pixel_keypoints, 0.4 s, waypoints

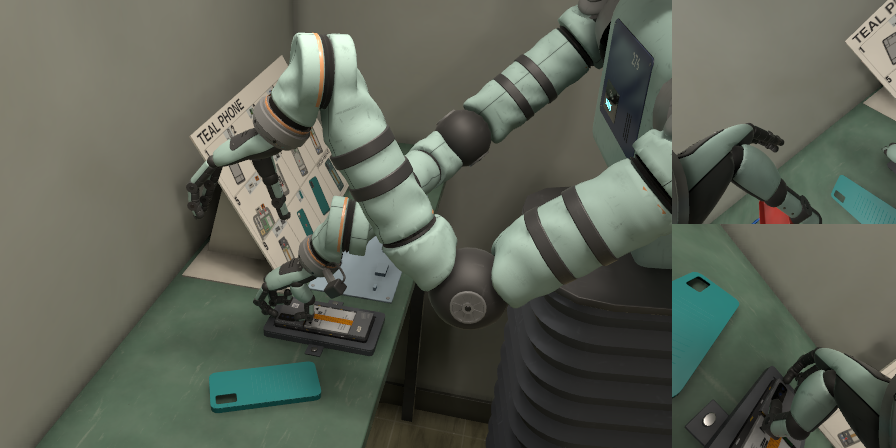R -76 145 1081, 2 84 55, -97 -12 22, 15, tips 14 20 91, 15 57 92, 5 37 54. L -111 -18 835, -1 86 51, 99 7 -9, 81, tips 13 10 103, 18 -89 104, 3 -90 105. Base. Camera 695, 1 -86 -51

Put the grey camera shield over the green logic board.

R445544501462643500438637501t500497500i500502500m500499500 L399334500447481500365472500 B500500500
